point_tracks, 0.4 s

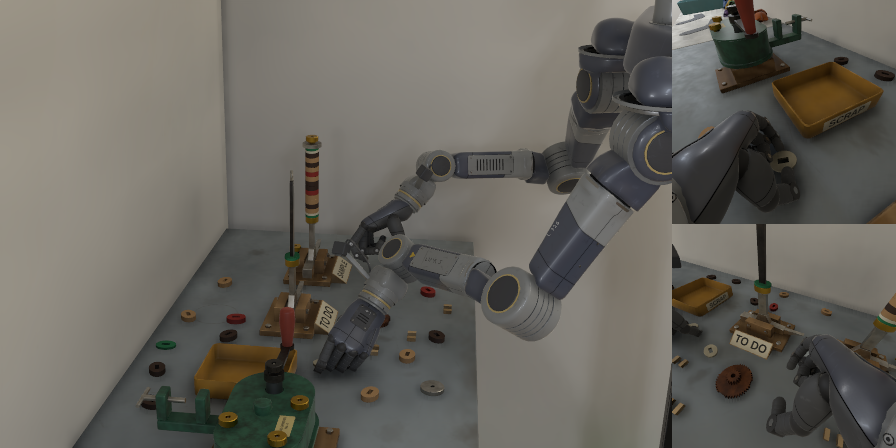R 85 81 1835, -2 98 -17, -100 -2 4, 25, tips 16 19 107, 16 74 107, 6 44 74, -10 41 66, -21 39 59. L -26 248 1607, -49 76 43, 28 -33 90, 13, tips 18 -26 107, 17 -65 108, 6 -44 67, -10 -40 60, -21 -40 54. Base. Camera 782, 1 -94 -34
0: (378.3, 204.5, 1.856)
1: (388.8, 263.7, 1.834)
2: (366.3, 263.4, 1.836)
3: (0.016, 0.019, 0.107)
4: (0.016, 0.074, 0.107)
5: (0.006, 0.044, 0.074)
6: (-0.010, 0.041, 0.066)
7: (-0.021, 0.039, 0.059)
10: (353.9, 315.7, 1.555)
11: (322.6, 360.5, 1.622)
12: (317.0, 369.4, 1.592)
13: (0.018, -0.026, 0.107)
14: (0.017, -0.065, 0.108)
15: (0.006, -0.044, 0.067)
16: (-0.010, -0.040, 0.060)
17: (-0.021, -0.040, 0.054)
base: (0.000, 0.000, 0.000)

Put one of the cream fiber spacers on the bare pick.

0: (378.3, 204.5, 1.856)
1: (388.6, 263.8, 1.834)
2: (366.3, 263.4, 1.836)
3: (0.016, 0.018, 0.107)
4: (0.016, 0.074, 0.108)
5: (0.007, 0.043, 0.074)
6: (-0.010, 0.040, 0.065)
10: (353.9, 304.4, 1.549)
11: (321.4, 351.6, 1.609)
12: (318.0, 356.9, 1.591)
13: (0.017, -0.032, 0.105)
14: (0.019, -0.057, 0.105)
15: (0.006, -0.044, 0.064)
16: (-0.010, -0.041, 0.057)
17: (-0.021, -0.041, 0.052)
